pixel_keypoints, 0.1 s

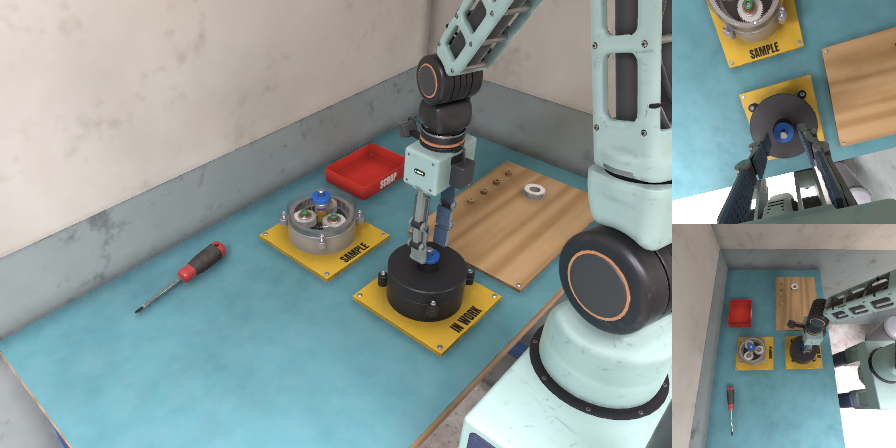R 153 28 950, 1 80 60, 70 -44 57, 48. Base. Camera 1583, -1 -80 -60

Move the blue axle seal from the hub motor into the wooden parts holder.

R599438505580545505605516505 B500500500
